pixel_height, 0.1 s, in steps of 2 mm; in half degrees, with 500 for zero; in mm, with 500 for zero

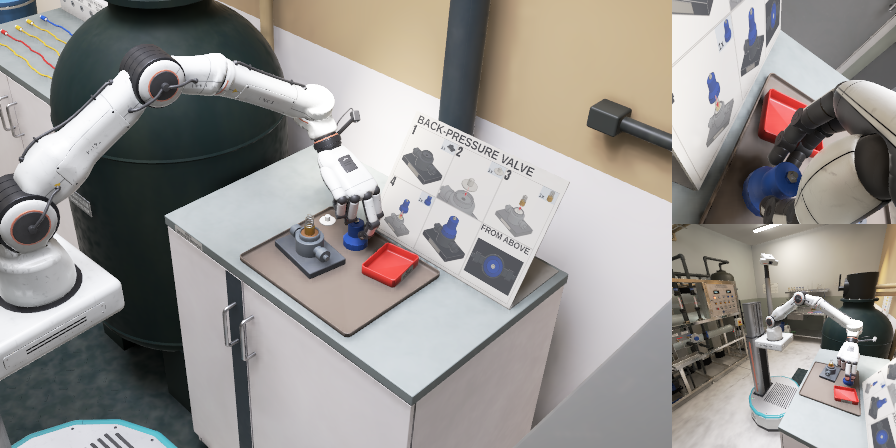R 68 1136 1563, 2 100 0, 63 -1 -78, 36, tips 20 39 176, 34 93 177, 10 99 178, -15 61 79, -32 59 72. Camera 2055, 1 59 81, 100 -2 0

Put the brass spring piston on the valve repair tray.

R356218466500500500513t501492500i500508500m499504499r501495507l501497508
